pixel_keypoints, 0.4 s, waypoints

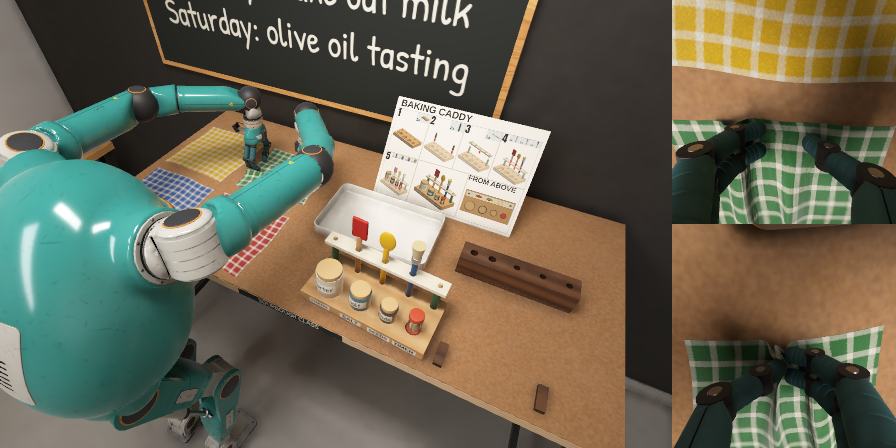R -83 -142 1279, 0 71 70, -47 62 -63, 0, tips 0 -6 142, 12 9 145, -12 8 144. L -260 -211 1347, -1 71 71, 47 -62 62, 34, tips 0 26 145, 12 -25 146, -12 -25 146. Base. Camera 828, 0 -70 -71

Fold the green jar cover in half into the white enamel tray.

R472388501t500520488i500483491m500484492 L419362502431398509416417494t500514500i500485500m500484500 B500500500
